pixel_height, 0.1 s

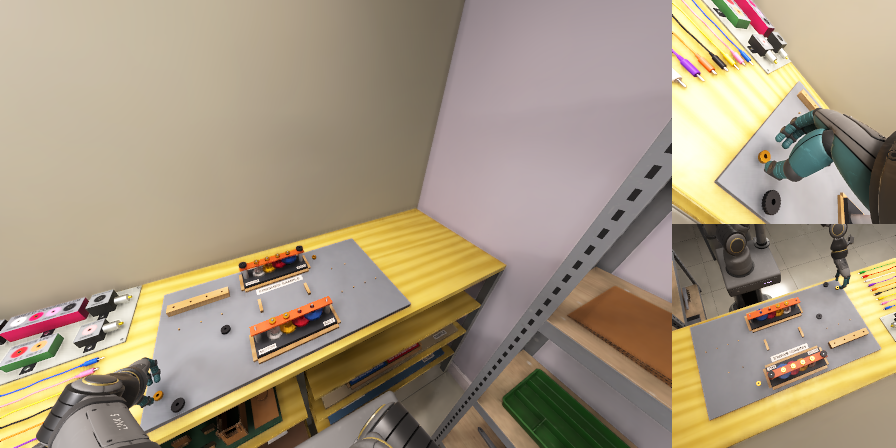R -398 564 206, 0 100 0, -44 0 90, 29, tips 12 19 105, 20 60 106, 5 60 105. Base. Camera 625, 0 55 83, 100 0 0

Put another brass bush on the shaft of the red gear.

R153392045499500500500t500500500i500500500m500500500
